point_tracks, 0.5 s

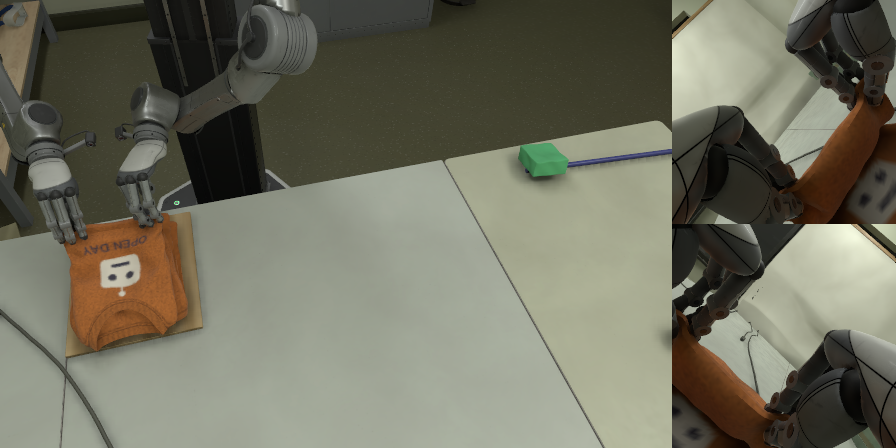R -487 19 986, 16 95 28, 42 19 -89, 3, tips 16 35 136, 26 52 135, 6 56 137, -11 52 131. L -365 -10 1012, 16 95 28, 15 -30 94, 2, tips 17 -39 135, 24 -57 136, 8 -57 136, -11 -52 131. Base. Camera 905, 0 -64 -77
0: (56.3, 170.7, 0.952)
1: (75.8, 231.7, 0.996)
2: (75.6, 234.2, 0.976)
3: (0.016, 0.035, 0.136)
4: (0.026, 0.052, 0.135)
5: (0.006, 0.056, 0.137)
6: (-0.011, 0.052, 0.131)
10: (128.8, 156.7, 0.978)
11: (148.5, 216.1, 1.022)
12: (142.9, 219.4, 1.001)
13: (0.017, -0.039, 0.135)
14: (0.024, -0.057, 0.136)
15: (0.008, -0.057, 0.136)
16: (-0.011, -0.052, 0.131)
base: (0.000, 0.000, 0.000)

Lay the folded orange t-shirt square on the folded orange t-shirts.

0: (62.4, 170.0, 0.997)
1: (80.6, 229.6, 1.033)
2: (80.3, 231.1, 1.014)
3: (0.020, 0.068, 0.123)
4: (0.021, 0.038, 0.128)
5: (0.006, 0.045, 0.131)
10: (132.4, 156.2, 1.023)
11: (150.5, 214.3, 1.059)
12: (145.5, 216.6, 1.040)
13: (0.020, -0.068, 0.123)
14: (0.021, -0.037, 0.128)
15: (0.006, -0.046, 0.131)
16: (-0.011, -0.052, 0.132)
